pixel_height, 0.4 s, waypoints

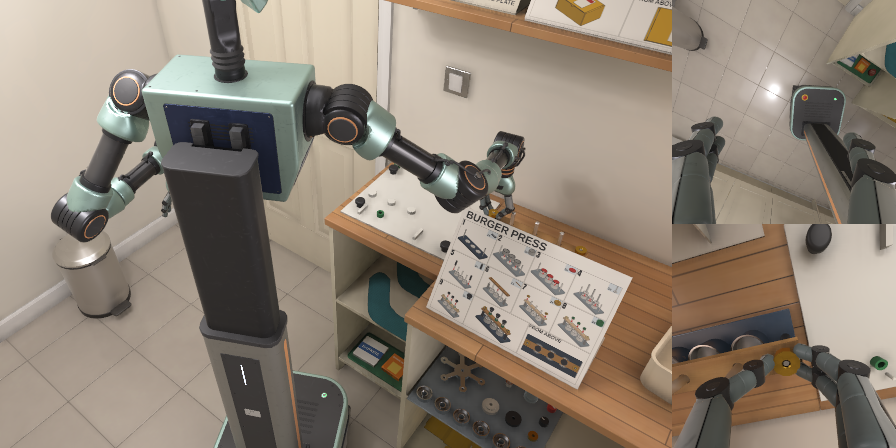R 441 1095 1274, 0 100 0, -66 0 75, 19, tips 0 -18 145, 12 18 146, -12 19 146. L -470 1076 1277, 0 100 0, 98 0 -22, 126, tips 0 75 145, 12 -74 147, -12 -74 147. Base. Camera 1203, -2 66 75, 100 3 0

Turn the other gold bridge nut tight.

R493211109500595500485t500529484i500477490m500477490 L188212127 B500500500
